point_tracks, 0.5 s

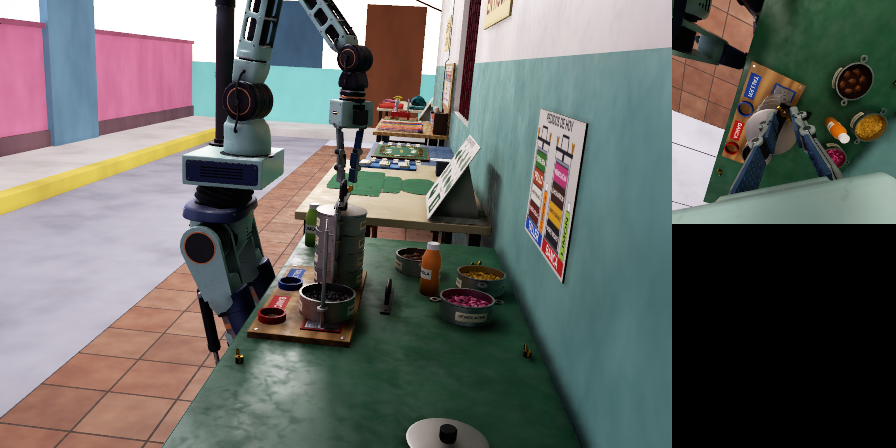R 28 -125 1568, -6 96 26, 84 -8 53, 24. Base. Camera 548, 5 -97 -25
0: (349.5, 125.1, 1.537)
1: (338.8, 173.5, 1.556)
2: (353.4, 172.8, 1.579)
base: (0.000, 0.000, 0.000)

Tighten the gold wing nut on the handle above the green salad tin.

0: (349.1, 125.1, 1.537)
1: (339.2, 173.7, 1.554)
2: (352.8, 172.6, 1.581)
